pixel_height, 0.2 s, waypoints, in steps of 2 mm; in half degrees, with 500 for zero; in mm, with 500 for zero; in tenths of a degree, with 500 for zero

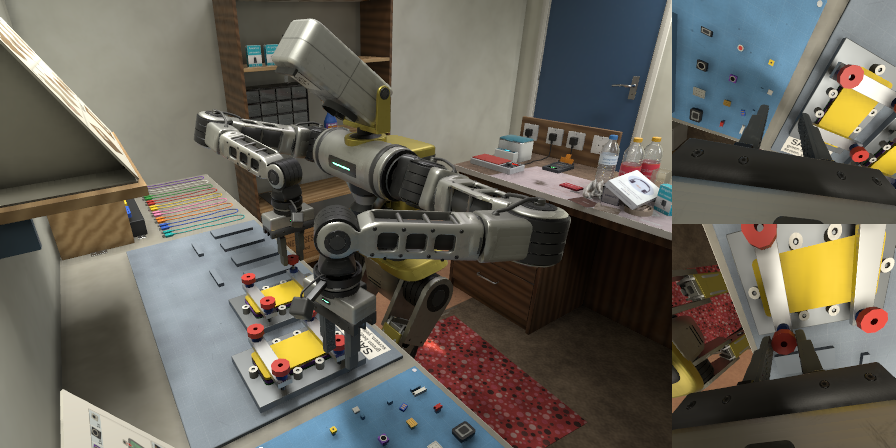R -120 486 882, 0 100 1, -84 0 -55, 31. L -9 459 523, 0 100 0, -67 0 74, 41. Base. Camera 1425, -1 42 91, 100 3 0

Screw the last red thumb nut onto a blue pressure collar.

R292258469500499500490 L339350483500501500500 B500500500
